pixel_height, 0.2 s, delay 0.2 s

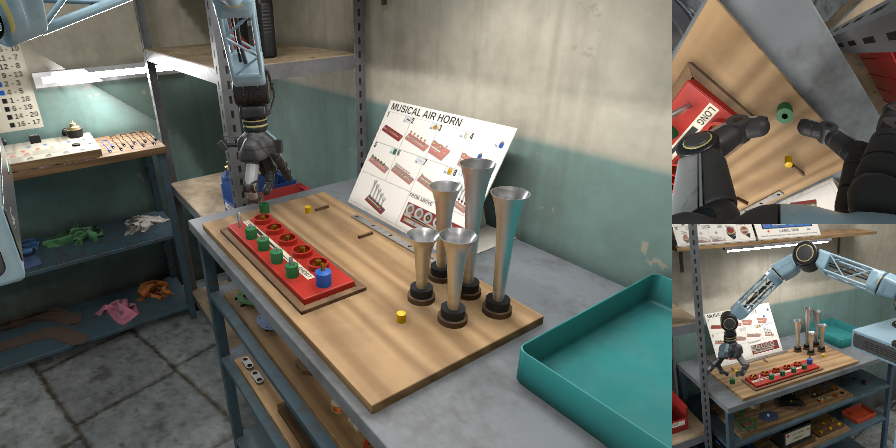R -209 461 1184, 0 100 -1, 23 1 97, 34, tips 0 -30 158, 30 125 157, 0 27 160, -30 125 157. Base. Camera 523, -2 42 91, 100 4 0

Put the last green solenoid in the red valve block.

R263198056501500499501t500500500i500499501m500500500r500499500 B500500500
